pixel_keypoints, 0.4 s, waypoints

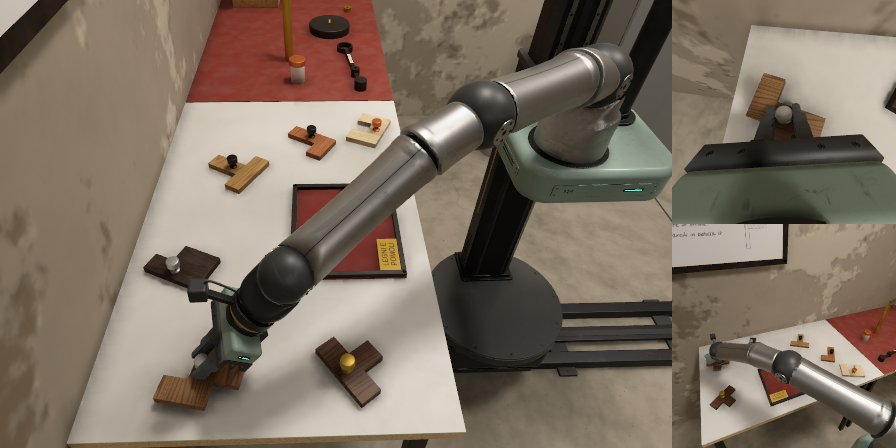R -206 212 738, -63 65 43, -25 -69 67, 23. Camera 719, 1 -70 -71

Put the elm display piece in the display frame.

R420600449374668476378640468
